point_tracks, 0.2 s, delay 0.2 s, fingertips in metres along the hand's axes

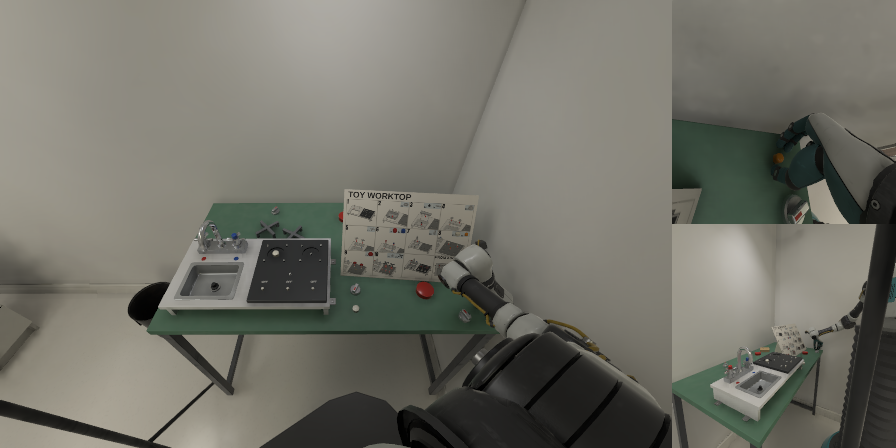R 467 263 808, 0 71 70, 89 32 -33, 27, tips 15 26 125, 23 67 126, 7 68 125, -10 40 66, -21 39 60. Base. Head -30 44. Camera 1569, 0 -72 -70
0: (503.3, 286.8, 0.724)
1: (477.8, 304.7, 0.815)
2: (494.0, 311.1, 0.800)
3 thumb: (0.015, 0.026, 0.125)
4 index: (0.023, 0.067, 0.126)
5 middle: (0.007, 0.068, 0.125)
6 ring: (-0.010, 0.040, 0.066)
7 little: (-0.021, 0.039, 0.060)
base: (0.000, 0.000, 0.000)
head: (-0.525, 0.767)

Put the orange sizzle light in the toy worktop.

0: (503.2, 286.6, 0.724)
1: (480.9, 305.8, 0.813)
2: (490.8, 309.7, 0.803)
3 thumb: (0.015, 0.036, 0.125)
4 index: (0.023, 0.055, 0.126)
5 middle: (0.007, 0.058, 0.125)
7 little: (-0.021, 0.040, 0.060)
head: (-0.523, 0.767)
